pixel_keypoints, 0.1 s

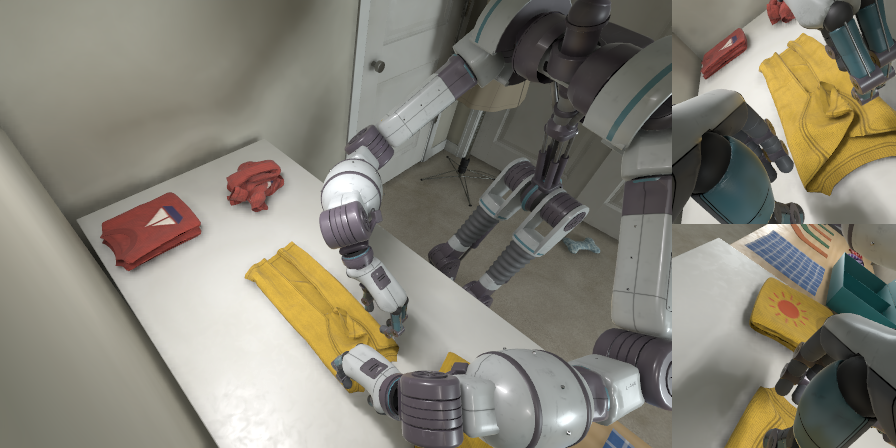R 100 209 833, -6 68 73, 68 56 -47, 38, tips 21 29 153, 30 87 154, 6 88 154. L 54 326 723, -6 68 73, 67 57 -47, 34, tips 21 -31 153, 30 -85 155, 6 -85 155. Base. Camera 841, 5 -68 -73

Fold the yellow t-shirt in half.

R551592500533622502553650498t499500500i500500500m500500500 L533703506535757504514721507t500500500i500500500m500500500 B500500500
